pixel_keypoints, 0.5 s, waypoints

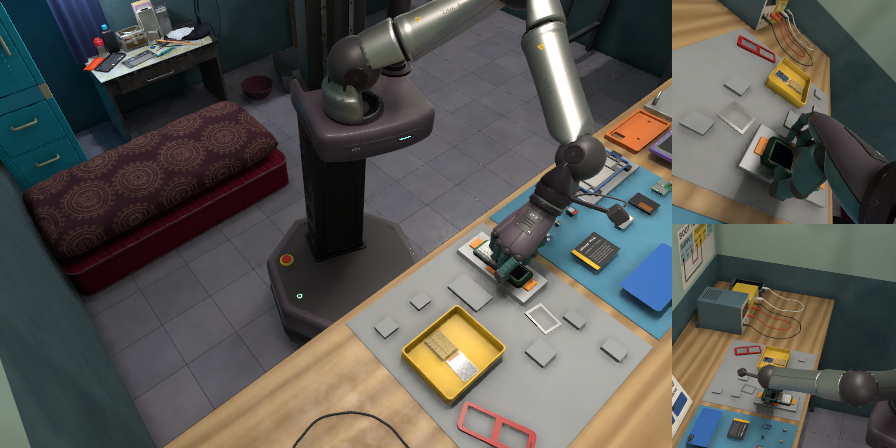R 335 91 874, 4 68 73, -80 46 -39, 26, tips 16 18 107, 16 76 108, 6 44 73, -10 41 64, -22 40 57. Base. Camera 1550, -2 -65 -76

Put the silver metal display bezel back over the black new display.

R694501488686555489668576487t500497500i500503499m500500500r500499503l500499502 B500500500
